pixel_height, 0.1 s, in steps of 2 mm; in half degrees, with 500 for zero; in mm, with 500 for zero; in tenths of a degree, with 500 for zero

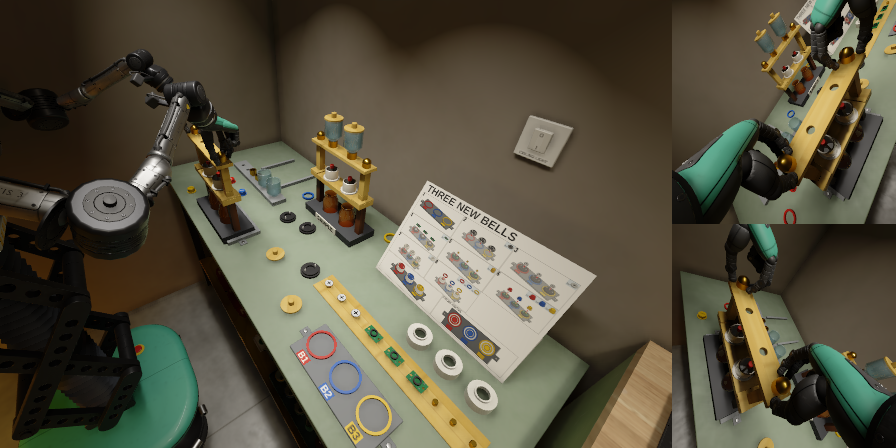R -302 393 773, 0 100 0, 20 0 98, 34, tips 15 23 124, 24 72 125, 6 72 125, -10 40 66, -22 39 59. L -441 391 958, 0 100 1, -99 0 -12, 25, tips 15 -25 124, 24 -64 125, 7 -64 125, -10 -43 56, -22 -41 51. Base. Camera 1443, 3 62 78, 100 -4 0

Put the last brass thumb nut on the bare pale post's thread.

R220156525500500500502t500498500i500500500m500500500r500500501l500500500 L194128526500500500513t500504500i500492500m500492500r500503503l500501503 B500500500
